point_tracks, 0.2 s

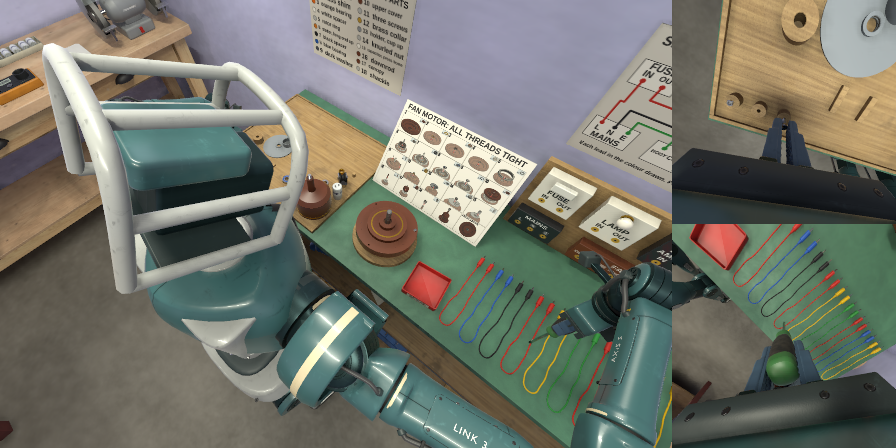R 459 201 629, 3 52 85, 94 -31 16, 29. L -374 -271 1192, 3 52 85, 82 48 -32, 8. Base. Camera 928, -3 -52 -85
0: (610.8, 306.8, 0.527)
1: (557.3, 329.2, 0.625)
2: (577.6, 320.2, 0.633)
10: (224.8, 125.6, 1.090)
11: (237.9, 152.1, 1.188)
12: (232.5, 149.1, 1.197)
base: (0.000, 0.000, 0.000)

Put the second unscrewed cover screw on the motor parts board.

0: (610.9, 306.8, 0.526)
1: (563.3, 326.5, 0.627)
2: (571.8, 322.8, 0.630)
10: (225.4, 127.0, 1.095)
11: (238.1, 153.1, 1.193)
12: (233.3, 150.4, 1.201)
